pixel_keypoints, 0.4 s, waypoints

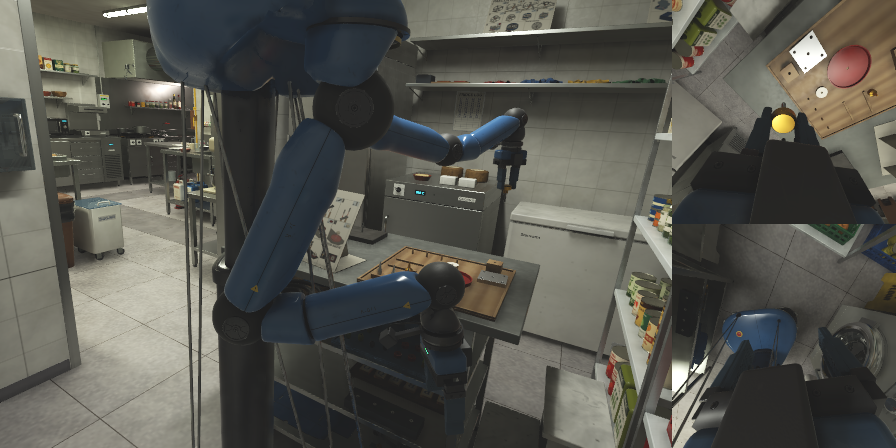R 186 312 667, 10 96 26, 7 26 -96, 94. L 597 -134 1343, 0 96 28, -98 6 -18, 35. Base. Camera 1383, 5 -96 -26

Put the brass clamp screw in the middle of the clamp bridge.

R603675500594734500616803500 L673389500665441502670441497 B404542500
